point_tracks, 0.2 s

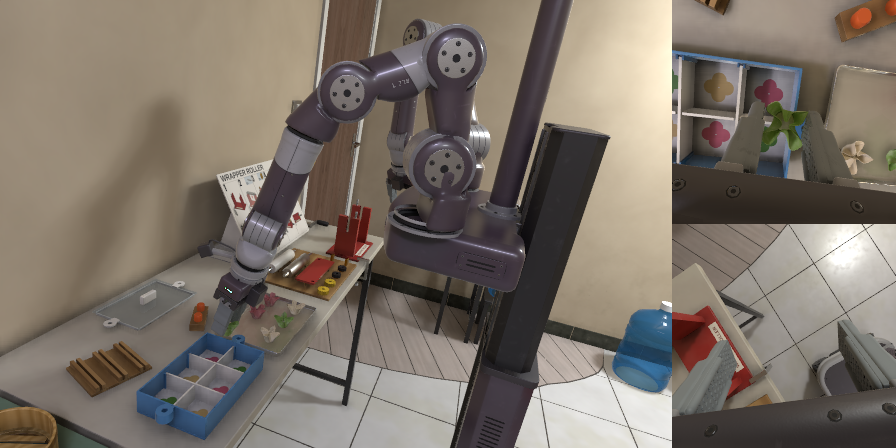R 227 -69 1367, 18 77 61, 73 31 -61, 94. L -216 193 841, -40 82 40, 36 -26 90, 36. Base. Camera 575, 13 -94 -32
0: (402.5, 170.0, 1.293)
1: (391.3, 196.8, 1.401)
2: (420.9, 206.6, 1.332)
10: (244.9, 273.7, 0.793)
11: (233.7, 314.4, 0.866)
12: (216.8, 327.6, 0.816)
base: (0.000, 0.000, 0.000)

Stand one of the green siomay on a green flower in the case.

0: (402.2, 170.0, 1.293)
1: (391.0, 196.8, 1.402)
2: (420.7, 206.6, 1.332)
10: (254.2, 281.4, 0.778)
11: (241.0, 322.5, 0.849)
12: (225.8, 336.1, 0.801)
